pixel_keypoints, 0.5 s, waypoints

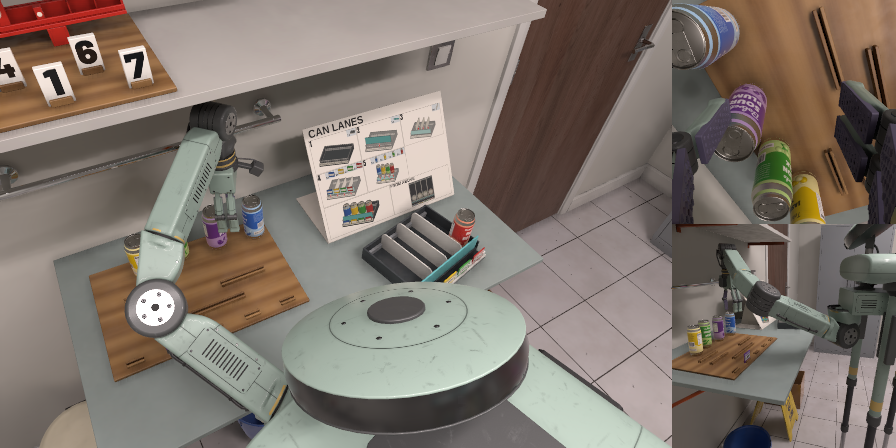R -241 -26 1091, -4 70 72, 10 72 -69, 77. Base. Camera 948, 4 -69 -72

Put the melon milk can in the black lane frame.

R319421501340461501322504502 B500500500
